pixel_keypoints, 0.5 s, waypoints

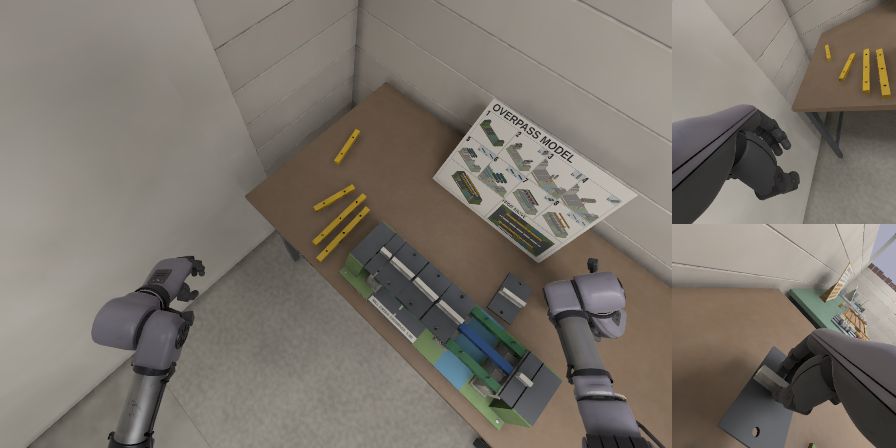R 645 237 802, 1 36 93, 90 40 -16, 7, tips 15 35 124, 21 57 125, 5 56 125, -11 40 59, -27 38 55. L -331 139 726, 1 37 93, 0 93 -37, 32, tips 15 -23 124, 23 -70 125, 5 -70 125, -11 -40 66, -27 -37 59. Base. Head 0 69. Camera 935, 0 -36 -93

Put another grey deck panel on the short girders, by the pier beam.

R784629392737636406745637410t503519493i499490496m500491496r500501498l500502497 L335569500358604498362568502t500501500i500500500r500500500l500499500 B500500500 E499500
